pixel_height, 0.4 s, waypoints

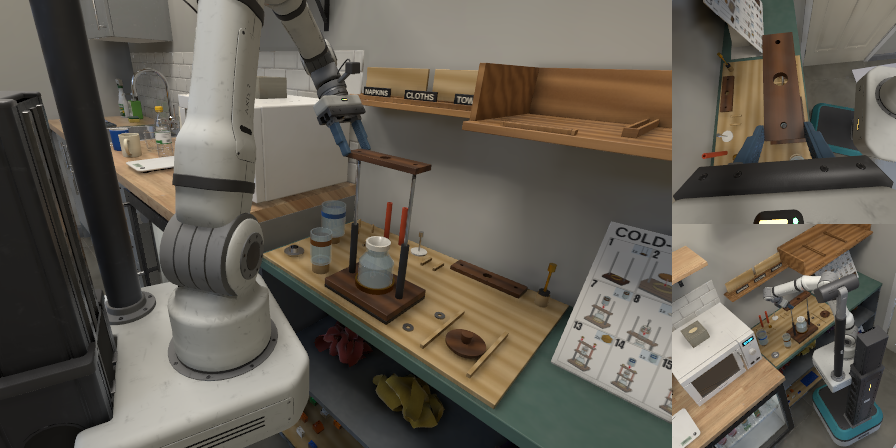R 50 162 812, 40 82 -41, -72 1 -69, 55. Base. Camera 520, 1 40 92, 100 -4 0

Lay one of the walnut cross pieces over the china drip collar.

R355151350500500501488 B501500501
